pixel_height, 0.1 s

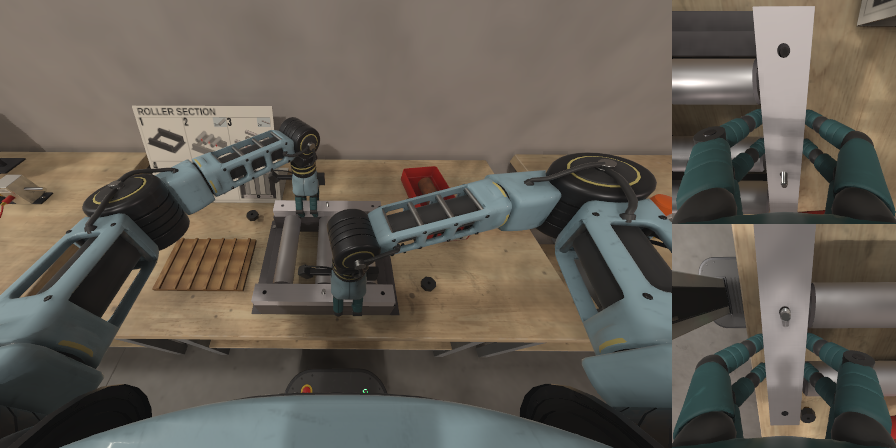R 23 490 176, 0 100 0, 0 0 100, 33, tips 19 -24 130, 19 25 131, -19 25 130, -19 -24 130. L -77 490 434, 1 100 -1, 2 1 100, 33, tips 19 24 130, 19 -25 131, -19 -25 131, -19 25 130. Base. Head 0 53. Camera 585, 0 80 60, 100 0 0

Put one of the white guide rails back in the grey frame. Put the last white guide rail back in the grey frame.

R345294096500500500486t500517494i500471487m500471488r500527488 L308206095500500501485t500483495i499529488m499528488r499472489 B500500500
